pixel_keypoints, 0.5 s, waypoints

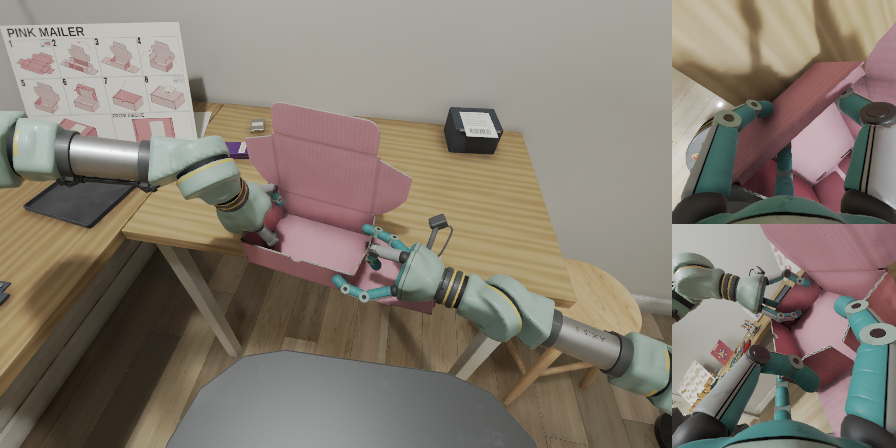R 30 42 562, -88 -33 34, 11 55 83, 87, tips 0 27 98, 63 30 148, -52 26 148. L -143 7 661, 15 35 93, 40 -88 26, 52, tips 0 60 148, 15 -14 148, -19 -10 147. Base. Head 8 48. Camera 1338, 0 -67 -75

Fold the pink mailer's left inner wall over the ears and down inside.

R584578501514509498517561505t500500501i504517496m504504500 L395468475431477476419515491t500499500i491505496m499500500 B500500500
